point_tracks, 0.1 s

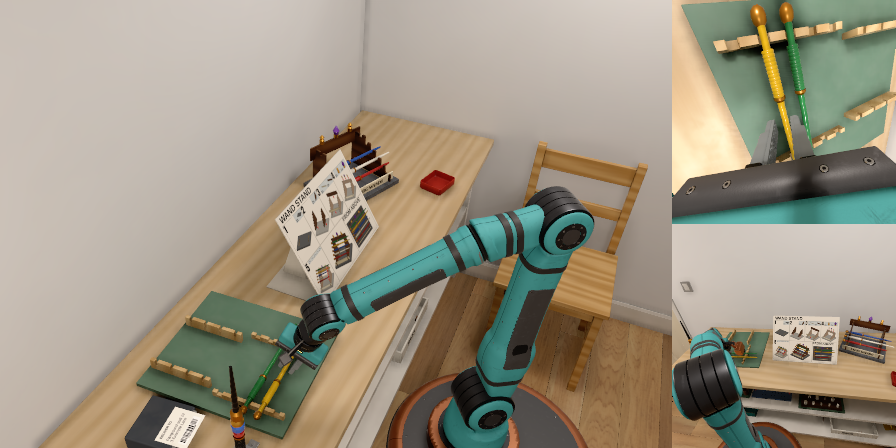R -117 345 1490, -40 63 67, -84 -54 1, 19. Camera 2004, 2 -80 -60
0: (304.8, 339.6, 1.410)
1: (293.7, 368.7, 1.490)
2: (280.2, 359.9, 1.490)

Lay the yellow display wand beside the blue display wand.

0: (304.1, 340.7, 1.414)
1: (293.0, 369.7, 1.494)
2: (279.5, 361.0, 1.494)
